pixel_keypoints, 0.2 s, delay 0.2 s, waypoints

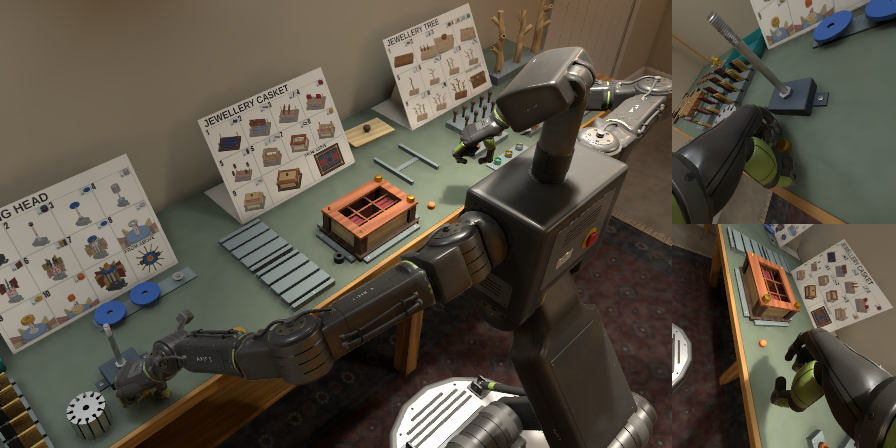R 367 -161 1668, 0 74 67, -100 1 -2, 16, tips 17 25 107, 17 69 108, 7 43 74, -10 40 66, -22 39 60. L -396 360 1294, 1 74 67, 99 9 -11, 23, tips 16 -20 106, 17 -73 107, 6 -44 74, -10 -40 66, -21 -39 60. Base. Camera 1125, -1 -75 -67

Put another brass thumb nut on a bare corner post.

R641353499642409500625409499t500500500i500501500m500500499r500500500l500500500 L298704501320756501303753500t500500500i500501500m500500500r500500500l500501500 B500500500
